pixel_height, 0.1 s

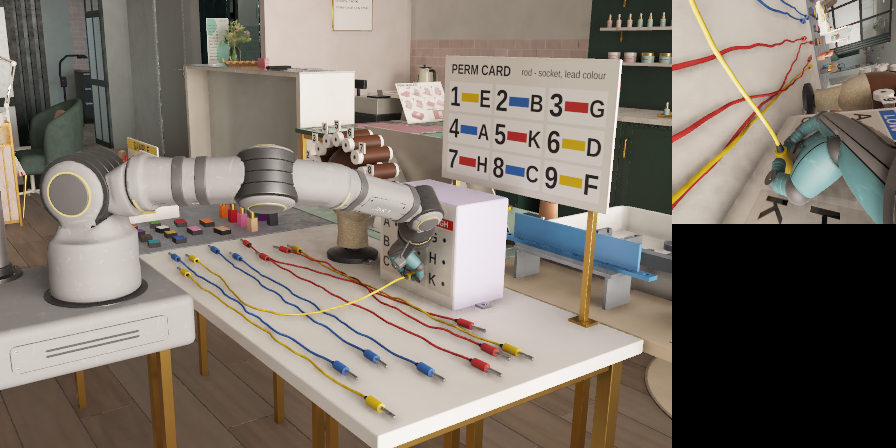R 149 449 1322, 39 88 26, -55 0 83, 1, tips 16 29 89, 16 49 91, 5 38 53. Base. Camera 486, 0 25 97, 100 0 0

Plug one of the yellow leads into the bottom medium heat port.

R416277038500501499499t501520488i504480485m500500500 B500500500
